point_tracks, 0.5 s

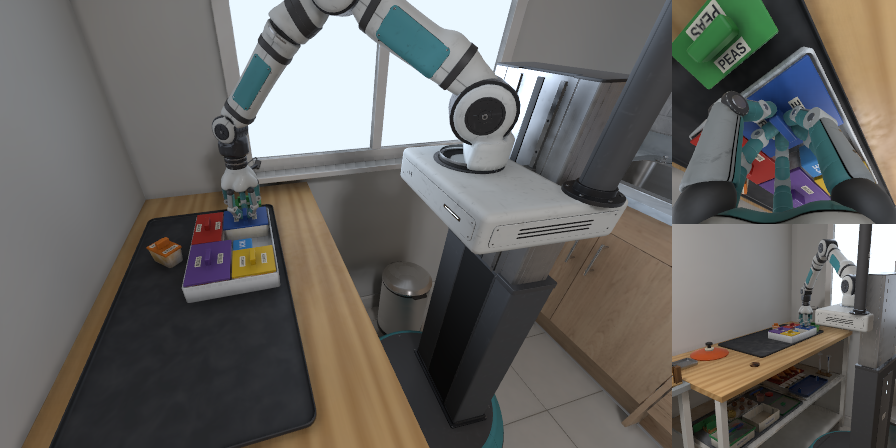R -274 -34 911, -2 84 54, 28 52 -81, 24, tips 0 -28 145, 11 -4 146, 11 12 144, -12 11 144, -11 -5 146. Base. Camera 1428, 1 -84 -55
0: (237.6, 174.6, 0.846)
1: (243.6, 208.1, 0.929)
2: (244.2, 215.3, 0.893)
3: (0.000, -0.028, 0.145)
4: (0.011, -0.004, 0.146)
5: (0.011, 0.012, 0.144)
6: (-0.012, 0.011, 0.144)
7: (-0.011, -0.005, 0.146)
base: (0.000, 0.000, 0.000)

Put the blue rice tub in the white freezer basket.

0: (237.9, 174.5, 0.846)
1: (243.8, 207.6, 0.930)
2: (244.5, 215.6, 0.891)
3: (0.000, -0.030, 0.145)
4: (0.013, -0.004, 0.146)
5: (0.013, 0.014, 0.145)
6: (-0.013, 0.014, 0.145)
7: (-0.014, -0.006, 0.146)
